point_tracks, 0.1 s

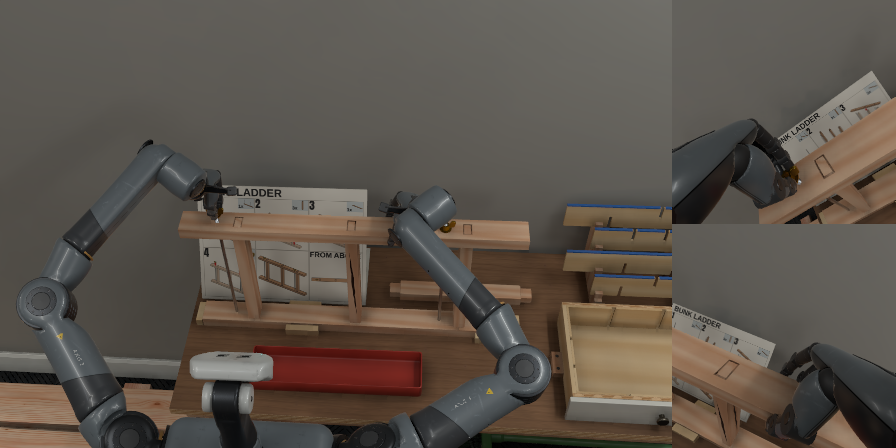R 123 11 1813, -31 63 72, 10 -73 68, 32, tips 16 15 124, 27 81 125, 6 45 64, -14 43 57. L -264 -34 1820, 5 68 73, -3 73 -68, 8, tips 16 -31 124, 24 -56 125, 6 -56 125, -13 -41 61. Base. Camera 1692, -5 -68 -73
0: (412.6, 191.7, 1.727)
1: (391.2, 236.7, 1.796)
2: (392.5, 219.2, 1.831)
3: (0.016, 0.015, 0.124)
4: (0.027, 0.081, 0.125)
5: (0.006, 0.045, 0.064)
6: (-0.014, 0.043, 0.057)
10: (204.8, 167.3, 1.732)
11: (212.8, 212.2, 1.810)
12: (214.5, 202.8, 1.829)
13: (0.016, -0.031, 0.124)
14: (0.024, -0.056, 0.125)
15: (0.006, -0.056, 0.125)
16: (-0.013, -0.041, 0.061)
base: (0.000, 0.000, 0.000)

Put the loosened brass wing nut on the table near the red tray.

0: (412.8, 191.7, 1.728)
1: (391.6, 234.1, 1.801)
2: (392.4, 221.8, 1.826)
3: (0.020, 0.048, 0.116)
4: (0.024, 0.049, 0.117)
6: (-0.013, 0.043, 0.056)
10: (202.9, 161.6, 1.713)
11: (211.4, 205.9, 1.794)
12: (212.6, 199.2, 1.808)
13: (0.017, -0.037, 0.123)
14: (0.024, -0.052, 0.124)
15: (0.006, -0.054, 0.124)
16: (-0.013, -0.041, 0.059)
